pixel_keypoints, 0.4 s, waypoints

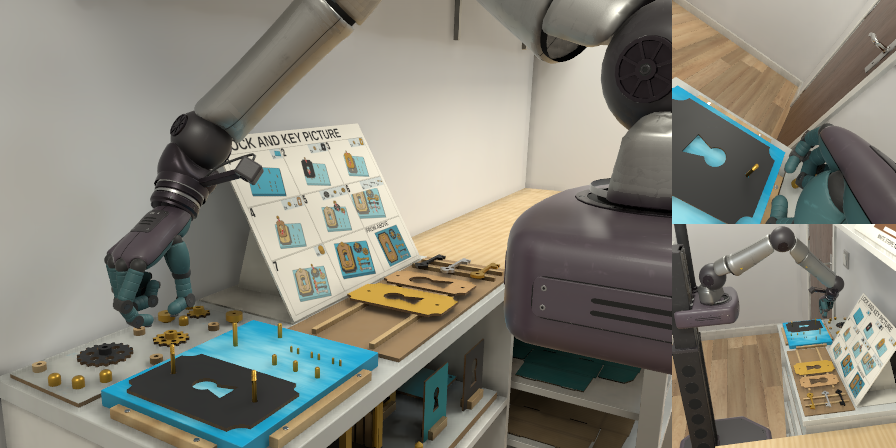R -205 117 746, 8 99 15, -55 17 -82, 15, tips 17 25 107, 17 66 108, 7 43 74, -10 40 66, -21 39 60. Base. Camera 346, 0 -98 -22

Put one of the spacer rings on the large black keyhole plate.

R305505546329644540310655546t500502500i500500499m499500500r500500500l500499500
